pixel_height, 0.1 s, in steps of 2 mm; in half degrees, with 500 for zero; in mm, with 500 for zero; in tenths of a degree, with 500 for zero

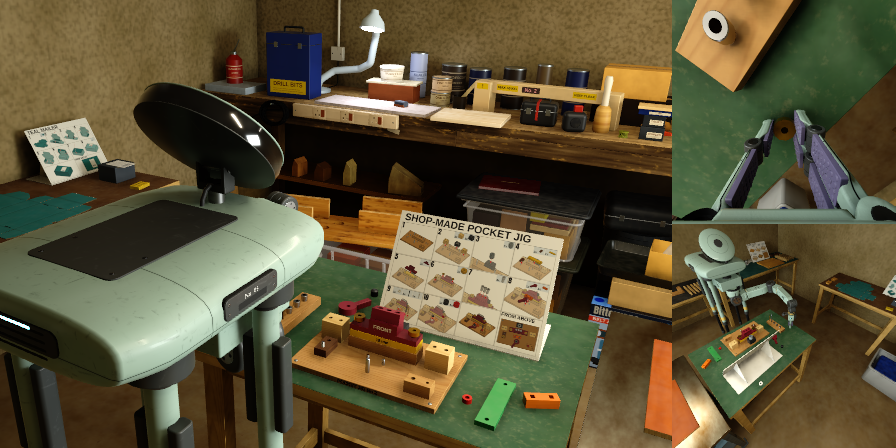R -136 828 1626, 0 100 0, -98 0 -18, 25. Base. Camera 1691, 1 36 93, 100 -2 0

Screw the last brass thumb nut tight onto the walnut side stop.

R282280440500495500475 B500500500
